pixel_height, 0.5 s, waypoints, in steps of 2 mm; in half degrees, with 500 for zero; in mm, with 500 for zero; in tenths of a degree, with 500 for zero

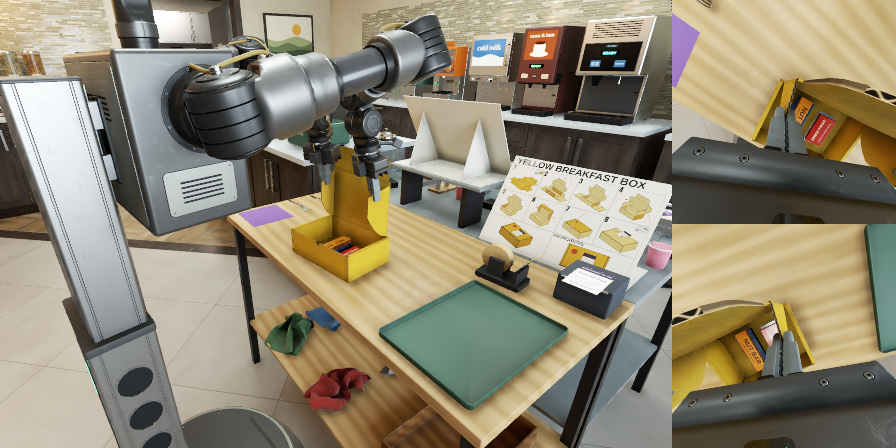R 104 350 970, 18 98 9, 48 -1 -88, 2. L -38 350 1127, 11 98 17, 83 1 -55, 2. Base. Camera 1349, -1 41 91, 100 2 0

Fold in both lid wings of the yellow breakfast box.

R374195499500508500530 L326179500500492500530 B500500500
